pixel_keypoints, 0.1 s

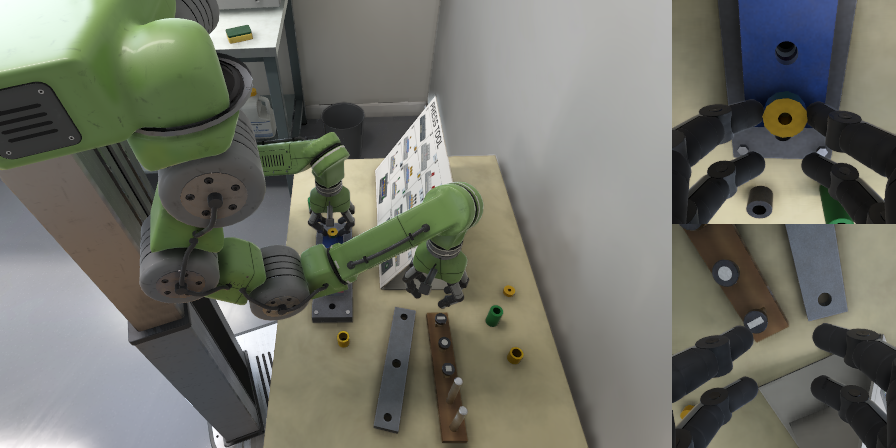R 196 135 883, 5 64 77, -89 -33 33, 35, tips 18 -26 146, 18 25 146, -18 25 146, -18 -26 147. L -8 5 1095, 5 58 81, -100 2 5, 24, tips 18 20 147, 18 -20 147, -18 -20 146, -18 20 147. Base. Camera 927, -5 -64 -77

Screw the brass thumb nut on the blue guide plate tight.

R603547500606605501583592499t500500500i500500500m500500500r500501499 L494457499491500502504504497t500499499i500505499m500504499r500495499 B500500500
